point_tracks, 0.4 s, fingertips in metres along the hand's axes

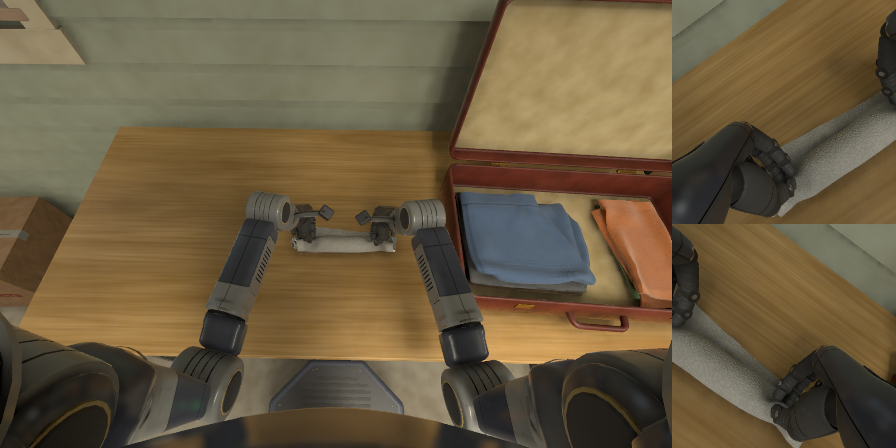R 105 38 809, -15 66 74, -9 -75 66, 4, tips 15 38 124, 20 55 125, 4 58 124, -13 53 122, -28 55 109. L -69 35 812, 15 69 70, -11 72 -69, 1, tips 16 -42 122, 21 -56 125, 4 -58 124, -13 -55 122, -27 -57 109. Base. Head 1 60. Camera 1561, 0 -50 -87
0: (388.0, 205.2, 0.721)
1: (376.2, 241.4, 0.802)
2: (374.6, 234.3, 0.817)
3 thumb: (0.015, 0.038, 0.124)
4 index: (0.020, 0.055, 0.125)
5 middle: (0.004, 0.058, 0.124)
6 ring: (-0.013, 0.053, 0.122)
7 little: (-0.028, 0.055, 0.109)
10: (297.7, 202.4, 0.728)
11: (307.7, 239.6, 0.805)
12: (309.1, 233.7, 0.819)
13 thumb: (0.016, -0.042, 0.122)
14 index: (0.021, -0.056, 0.125)
15 middle: (0.004, -0.058, 0.124)
16 ring: (-0.013, -0.055, 0.122)
17 little: (-0.027, -0.057, 0.109)
base: (0.000, 0.000, 0.000)
head: (0.018, 1.048)

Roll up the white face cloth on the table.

0: (388.1, 206.2, 0.721)
1: (377.0, 245.6, 0.794)
2: (374.2, 233.8, 0.821)
3 thumb: (0.015, 0.029, 0.125)
4 index: (0.021, 0.065, 0.126)
5 middle: (0.004, 0.066, 0.126)
6 ring: (-0.013, 0.065, 0.121)
7 little: (-0.028, 0.067, 0.109)
10: (297.9, 203.9, 0.729)
11: (307.3, 244.0, 0.799)
12: (309.6, 233.9, 0.824)
13 thumb: (0.015, -0.030, 0.124)
14 index: (0.021, -0.064, 0.125)
15 middle: (0.004, -0.064, 0.125)
16 ring: (-0.012, -0.062, 0.121)
17 little: (-0.028, -0.066, 0.109)
head: (0.020, 1.046)
